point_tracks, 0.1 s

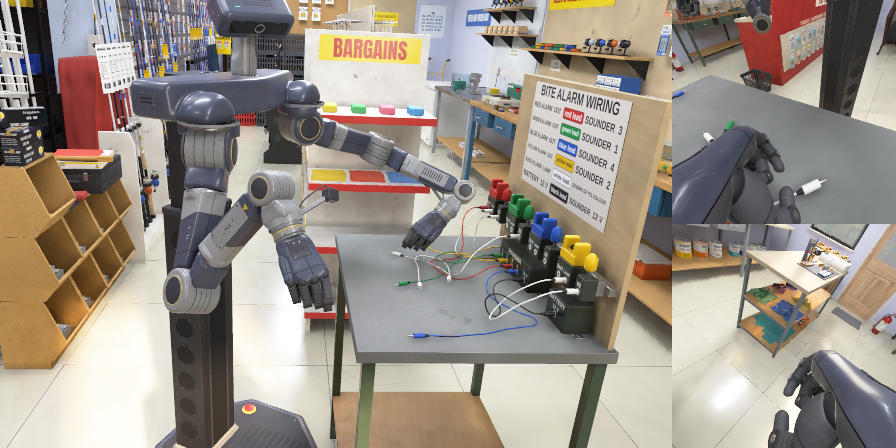R -25 151 1007, 20 89 41, 35 33 -88, 8, tips 17 30 106, 18 63 108, 7 44 74, -10 40 66, -21 39 60. L 220 69 1698, -45 71 55, 56 -25 79, 9, tips 17 -30 106, 18 -64 108, 6 -44 74, -10 -41 66, -21 -39 59. Base. Camera 661, 5 -94 -33
0: (307.1, 248.3, 0.958)
1: (319.0, 302.0, 1.019)
2: (324.1, 309.0, 0.994)
3: (0.017, 0.030, 0.106)
4: (0.018, 0.063, 0.108)
5: (0.007, 0.044, 0.074)
6: (-0.010, 0.040, 0.066)
7: (-0.021, 0.039, 0.060)
10: (427.4, 217.6, 1.632)
11: (408.5, 244.0, 1.709)
12: (404.2, 246.6, 1.687)
13: (0.017, -0.030, 0.106)
14: (0.018, -0.064, 0.108)
15: (0.006, -0.044, 0.074)
16: (-0.010, -0.041, 0.066)
17: (-0.021, -0.039, 0.059)
base: (0.000, 0.000, 0.000)

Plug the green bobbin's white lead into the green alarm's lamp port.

0: (307.1, 248.2, 0.958)
1: (318.9, 301.9, 1.019)
2: (324.1, 309.0, 0.994)
3: (0.017, 0.031, 0.106)
5: (0.007, 0.043, 0.073)
7: (-0.021, 0.039, 0.059)
10: (424.0, 216.6, 1.642)
11: (406.3, 244.7, 1.715)
12: (402.6, 247.5, 1.691)
14: (0.017, -0.064, 0.107)
